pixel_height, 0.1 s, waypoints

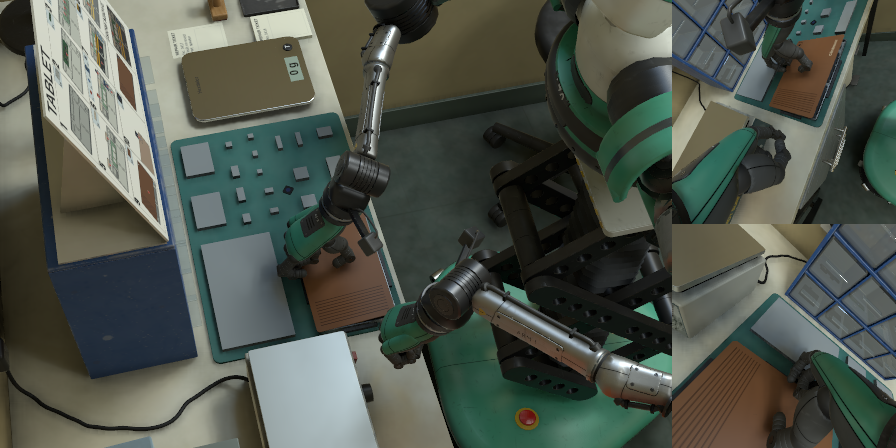R -8 1357 867, 19 98 5, -95 19 -24, 26, tips 16 18 107, 17 74 106, 7 44 74, -10 40 66, -22 39 60. L 140 1297 692, 31 94 -11, 89 -33 -32, 0, tips 32 -78 94, 29 -110 122, 5 -41 64, -10 -38 59, -22 -37 55. Base. Camera 1370, 1 82 58, 100 -1 0

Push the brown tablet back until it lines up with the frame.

R320272008500500500501t500500500i499503502m500500500r500500501l500500500 L421352073501500500500t501501500i499500499m500500500r500501500l501500500 B500500500
